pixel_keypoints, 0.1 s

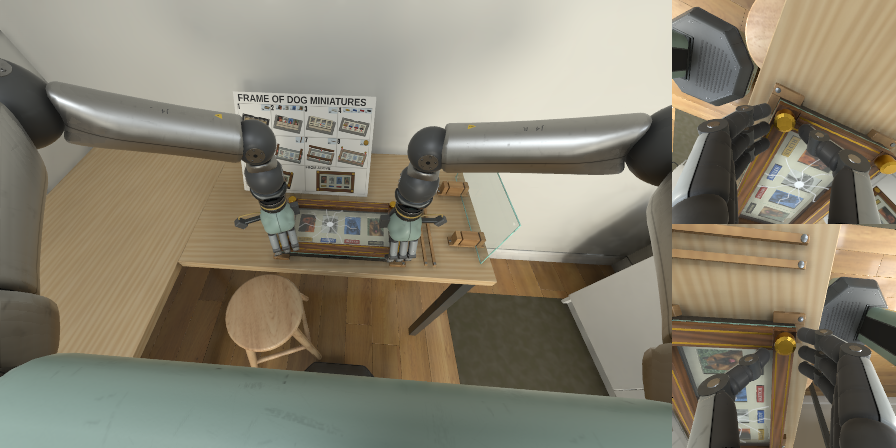R 157 62 676, -1 61 79, 8 79 -60, 32, tips 0 -25 144, 23 24 146, 0 24 146, -23 24 146. L -139 43 689, 1 60 80, -29 -76 58, 33, tips 0 26 145, 23 -23 147, 0 -24 147, -23 -24 146. Base. Head 4 54. Camera 646, 0 -58 -82

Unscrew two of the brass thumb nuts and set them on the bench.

R567489504559522498555540508t500500500i500500500m500500500r500499500 L441481496452512497446536496t500500500i500500500m500500500r500500500 B500500500 E499500
